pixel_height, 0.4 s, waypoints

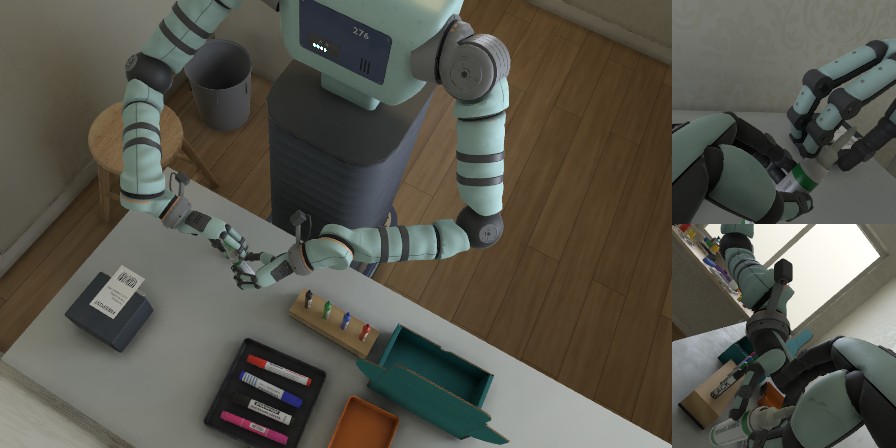R -115 1000 447, 43 87 -24, 79 -49 -37, 43, tips 12 11 104, 18 66 106, 4 67 105. L -98 1037 431, -74 53 42, 49 0 87, 16, tips 12 -23 105, 17 -52 106, 3 -53 104. Base. Camera 1181, 8 89 45, 100 -9 0

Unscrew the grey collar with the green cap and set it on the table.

R230249181499500499497t500503500i499498500m500498500 L240264145500500500485t502482495i500515494m500504498 B500500500
